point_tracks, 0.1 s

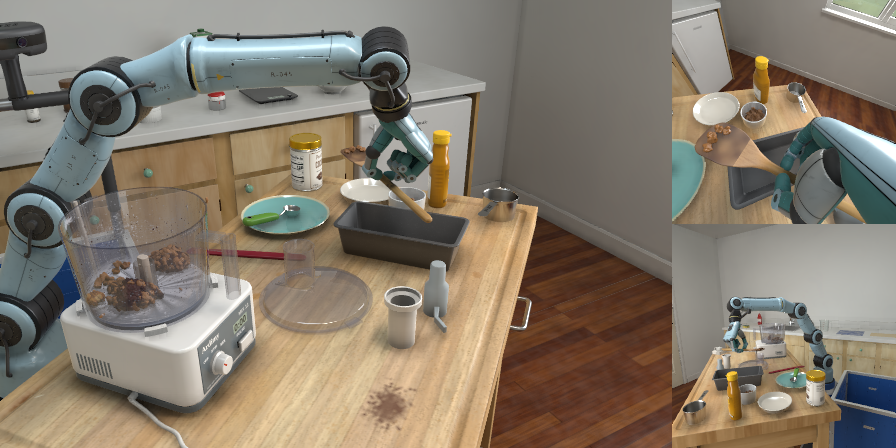R 85 -79 1106, -38 77 52, 85 8 52, 0, tips 21 43 128, 23 66 130, 8 53 75, -12 52 67, -26 50 61. Camera 592, -1 -89 -45
0: (409.0, 125.6, 1.044)
1: (376.0, 179.8, 1.101)
2: (384.7, 181.0, 1.111)
3: (0.021, 0.043, 0.128)
4: (0.023, 0.066, 0.130)
5: (0.008, 0.053, 0.075)
6: (-0.012, 0.052, 0.067)
7: (-0.026, 0.050, 0.061)

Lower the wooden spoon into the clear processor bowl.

0: (387.9, 115.8, 0.986)
1: (353.8, 173.4, 1.042)
2: (363.3, 174.8, 1.053)
3: (0.022, 0.062, 0.117)
4: (0.026, 0.048, 0.117)
6: (-0.012, 0.052, 0.066)
